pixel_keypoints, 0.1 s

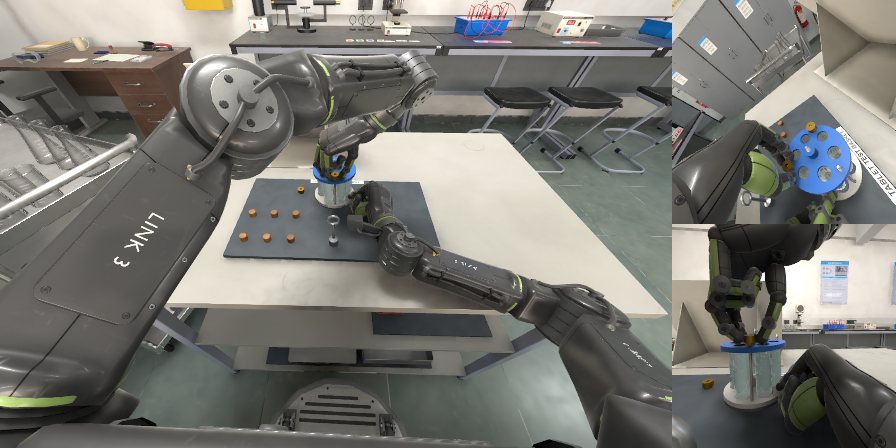R 41 -66 599, -52 -9 85, 35 -93 11, 0, tips 21 44 81, 17 51 125, 6 43 74, -10 41 66, -22 39 60. L -3 -114 522, -9 68 73, 100 5 8, 13, tips 14 -31 125, 24 -58 126, 6 -58 125, -10 -40 66, -21 -39 60. Base. Head 2 48. Camera 1275, 0 -67 -74

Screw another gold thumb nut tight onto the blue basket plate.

R546461510513469508516454510t500500500i499503500m500500500r500499501l500500501 L505342504503423503494422505t501488497i499503498m500502499r500500499l501500499 B500500500
